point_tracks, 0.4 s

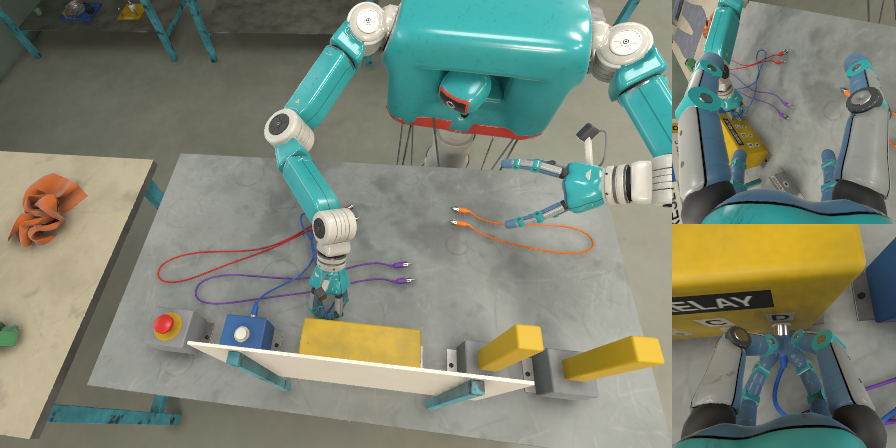R -20 204 816, -8 94 34, -55 -33 77, 6, tips 0 -6 116, 3 0 115, 0 13 120, -16 0 121. L 336 -58 675, -69 2 73, 44 -78 44, 126, tips 0 73 123, 73 0 123, 0 -73 123, -73 0 123. Base. Camera 860, -7 -48 -87
0: (329.9, 267.1, 0.775)
1: (329.0, 319.3, 0.806)
2: (322.7, 313.1, 0.826)
3: (0.000, -0.006, 0.116)
4: (0.003, 0.000, 0.115)
5: (0.000, 0.013, 0.120)
6: (-0.016, 0.000, 0.121)
10: (600.0, 185.1, 0.588)
11: (528.9, 162.4, 0.707)
12: (510.8, 222.8, 0.643)
13: (0.000, 0.073, 0.123)
14: (0.073, 0.000, 0.123)
15: (0.000, -0.073, 0.123)
16: (-0.073, 0.000, 0.123)
base: (0.000, 0.000, 0.000)

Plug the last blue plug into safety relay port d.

0: (329.7, 270.4, 0.772)
1: (328.1, 322.0, 0.805)
2: (323.2, 317.1, 0.820)
3: (0.000, 0.006, 0.107)
4: (-0.016, 0.000, 0.099)
5: (0.000, -0.017, 0.095)
6: (0.018, 0.000, 0.094)
10: (600.1, 185.9, 0.588)
11: (528.9, 163.0, 0.707)
12: (510.9, 223.4, 0.643)
